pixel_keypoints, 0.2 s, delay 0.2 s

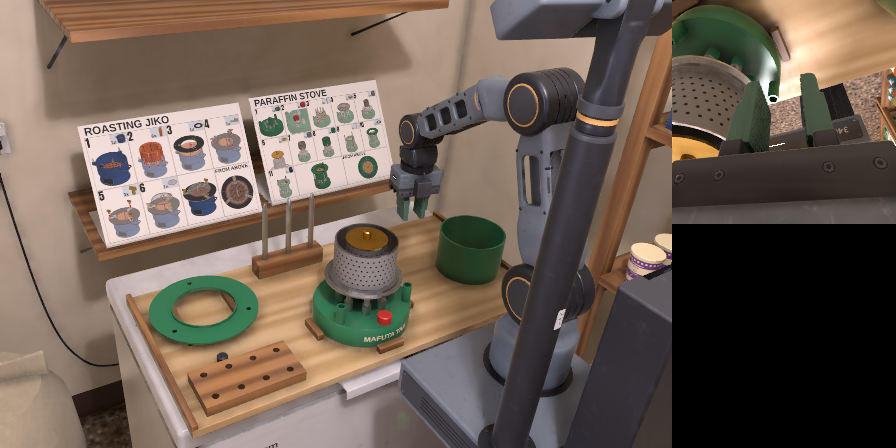R 162 -28 1415, -6 85 52, 95 -12 30, 28. Base. Camera 925, 5 -86 -52

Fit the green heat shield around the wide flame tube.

R603421558586493557606490554 B500500500
